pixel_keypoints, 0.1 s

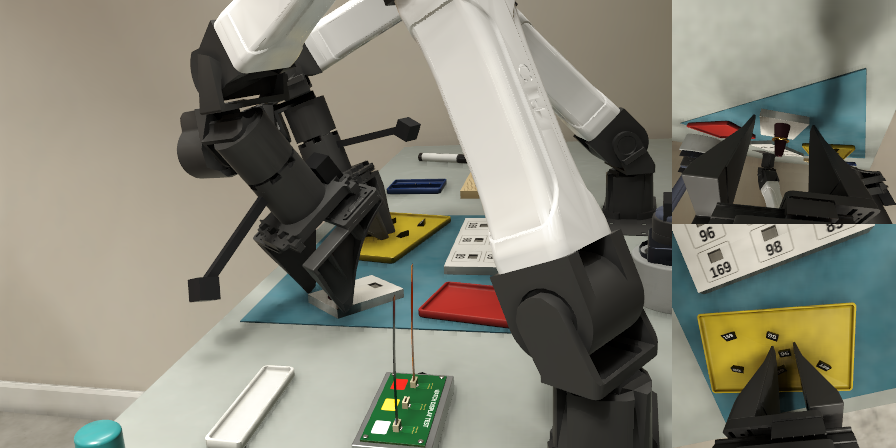R 65 5 993, 37 92 13, -39 28 -88, 24. L -13 71 779, 55 66 50, -53 -19 83, 71. Camera 298, -8 -96 -27

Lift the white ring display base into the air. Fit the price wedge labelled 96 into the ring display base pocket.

R515380500553499500542513500 L419492502467589501511624501
